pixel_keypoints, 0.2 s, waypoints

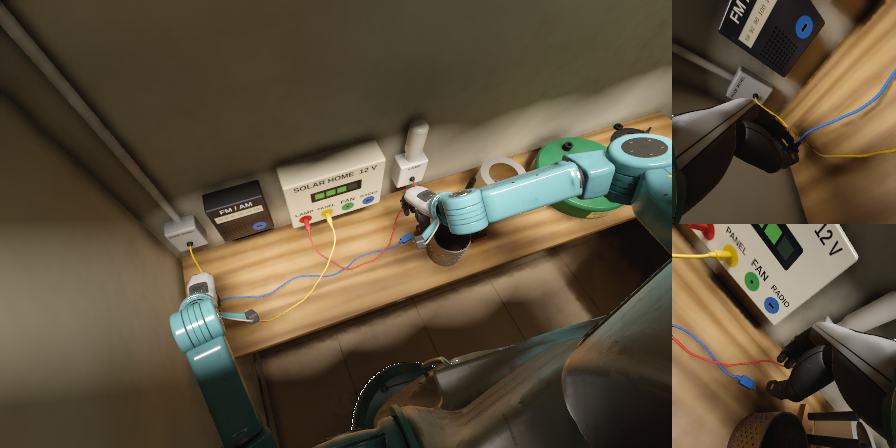R 189 -13 822, 9 45 89, -41 -80 44, 32, tips 15 23 124, 21 71 125, 4 71 125. L -278 176 756, -16 53 83, 39 81 -44, 12, tips 15 -32 124, 21 -58 125, 3 -58 125. Base. Camera 821, -3 -49 -87

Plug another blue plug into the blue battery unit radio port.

R582463545582513538569485540t500500500i500500500m500500500 L366585500376623504374611497t502480493i499511496m501506497 B500500500
